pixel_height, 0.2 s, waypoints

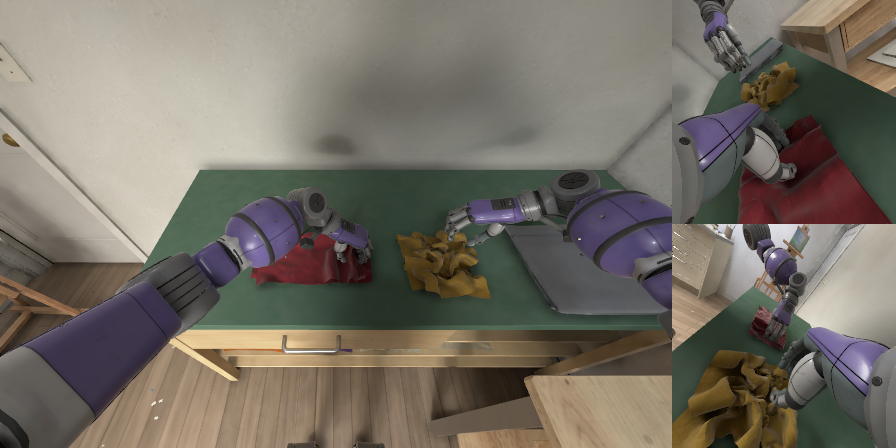R 306 484 378, -25 97 6, -94 -26 21, 36, tips 15 21 124, 21 72 125, 4 72 125, -13 73 122. L 43 571 377, 1 100 1, -100 1 -2, 31, tips 15 -26 124, 21 -71 125, 4 -73 125, -13 -69 122. Base. Head 0 49. Camera 718, 0 75 66, 100 0 0

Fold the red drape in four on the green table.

R461237235t500500500i500500500m500500500r500500500 L349259141499500501469t503472490i500517495m500509497r500502500 B500500500
